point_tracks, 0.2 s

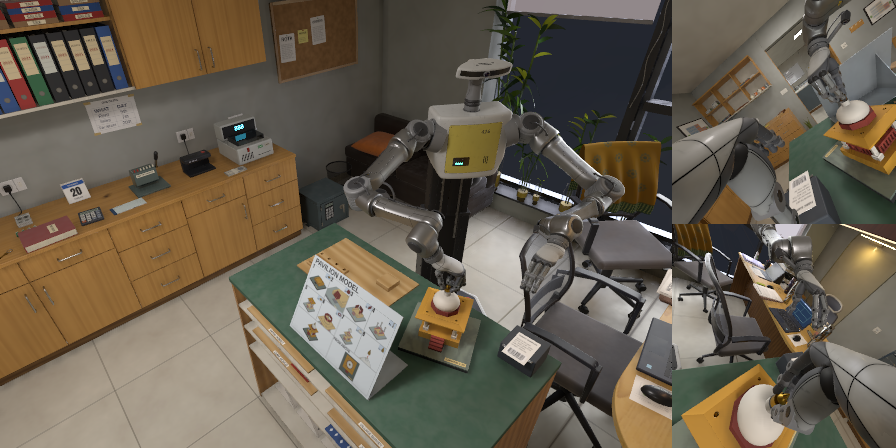R 379 212 1375, 3 82 56, 99 6 -14, 13, tips 16 34 134, 26 62 136, 7 63 135, -11 46 61. L 647 197 1354, -24 93 26, 64 -5 77, 104, tips 9 10 133, 25 -112 135, 6 -113 135, -11 -113 131. Base. Camera 1183, -5 -83 -56
0: (451.9, 258.2, 1.307)
1: (442.4, 285.4, 1.377)
2: (452.3, 286.1, 1.373)
3: (0.016, 0.034, 0.134)
4: (0.026, 0.062, 0.136)
5: (0.007, 0.063, 0.135)
6: (-0.011, 0.046, 0.061)
10: (543.7, 249.3, 1.323)
11: (535.0, 279.6, 1.402)
12: (524.7, 285.5, 1.307)
13: (0.009, 0.010, 0.133)
14: (0.025, -0.112, 0.135)
15: (0.006, -0.113, 0.135)
16: (-0.011, -0.113, 0.131)
base: (0.000, 0.000, 0.000)

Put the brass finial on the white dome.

0: (451.3, 257.9, 1.309)
1: (444.4, 284.5, 1.381)
2: (450.0, 286.8, 1.371)
3: (0.013, 0.041, 0.132)
4: (0.025, 0.057, 0.134)
5: (0.007, 0.062, 0.134)
10: (543.7, 249.4, 1.323)
11: (535.0, 279.6, 1.401)
12: (524.7, 285.6, 1.307)
